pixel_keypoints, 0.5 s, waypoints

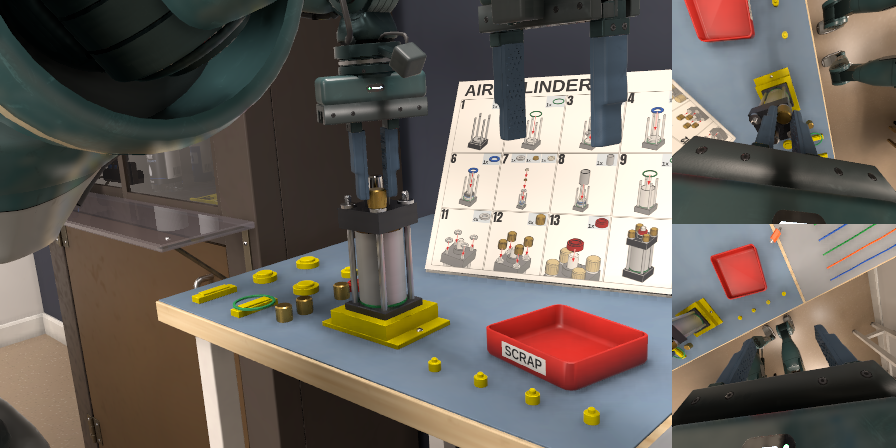R 165 -73 527, 9 97 22, 48 15 -86, 82. L 44 -41 769, 8 97 22, -98 12 -17, 20. Base. Camera 310, -8 -97 -22

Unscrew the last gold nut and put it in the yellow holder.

R713120501 L531275500520448484557436517 B500500500
